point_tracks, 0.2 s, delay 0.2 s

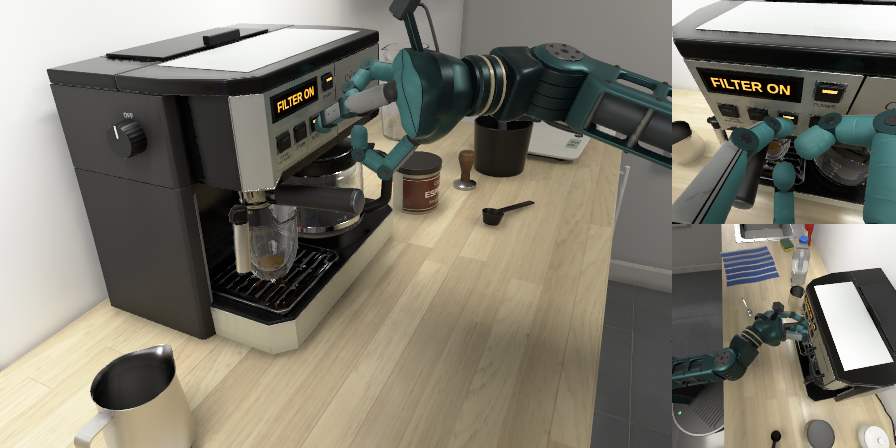R -10 -112 567, -89 17 42, 43 3 90, 11, tips 0 2 152, 17 10 113, -17 10 113. Camera 1334, -5 -87 -48
0: (429.8, 93.3, 0.517)
1: (319.3, 119.9, 0.553)
2: (331.7, 125.5, 0.581)
3: (0.000, 0.002, 0.152)
4: (0.017, 0.010, 0.113)
5: (-0.017, 0.010, 0.113)

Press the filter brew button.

0: (448.6, 94.8, 0.510)
1: (335.5, 121.5, 0.547)
2: (347.7, 127.2, 0.576)
3: (0.000, -0.003, 0.154)
4: (0.017, 0.010, 0.114)
